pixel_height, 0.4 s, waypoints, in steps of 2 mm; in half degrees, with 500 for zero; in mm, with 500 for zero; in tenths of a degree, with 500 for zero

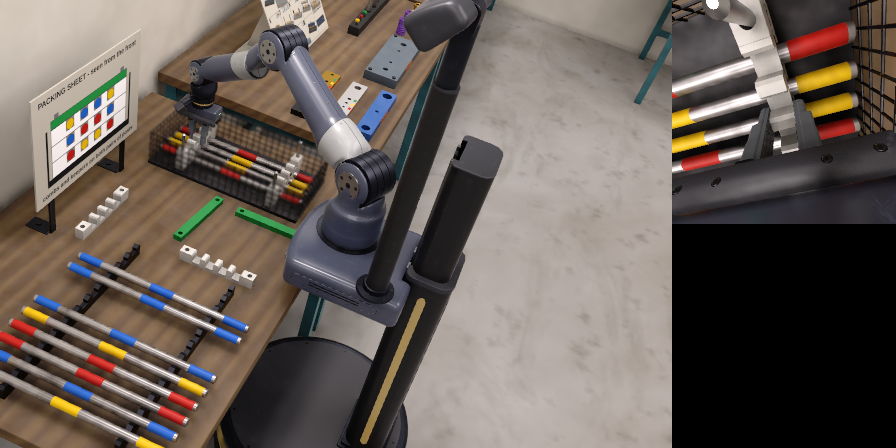R -137 1276 1789, 0 100 0, -94 0 35, 24. Base. Camera 2137, 14 64 76, 98 -21 0

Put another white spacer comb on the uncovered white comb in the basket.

R196137431500501500515 B500500500
